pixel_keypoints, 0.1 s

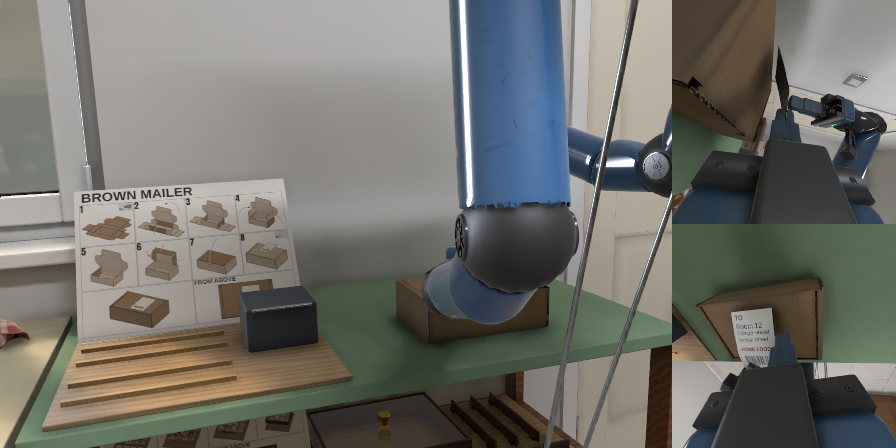R 301 37 1092, -14 99 3, 95 13 28, 0. L 245 74 1005, 39 -9 92, -6 -100 -7, 0. Base. Camera 376, -4 -98 -17

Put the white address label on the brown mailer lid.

R665435500651527500660529500 L624589502637563502638576501 B500500500
